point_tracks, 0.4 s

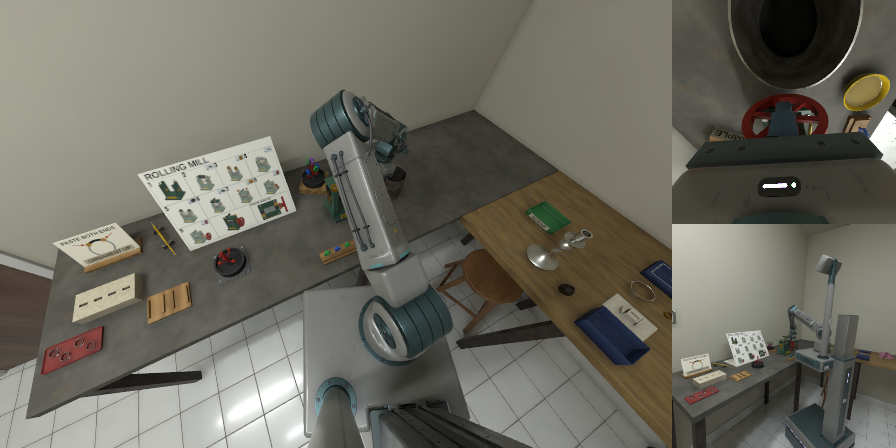R 151 -165 899, -14 58 80, 44 76 -47, 0. Base. Camera 1565, 0 -53 -85
0: (381.8, 157.4, 0.802)
1: (371.3, 180.1, 0.903)
2: (373.8, 183.5, 0.894)
base: (0.000, 0.000, 0.000)

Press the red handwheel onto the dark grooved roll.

0: (387.9, 151.6, 0.790)
1: (376.1, 175.4, 0.891)
2: (378.8, 178.8, 0.881)
base: (0.000, 0.000, 0.004)
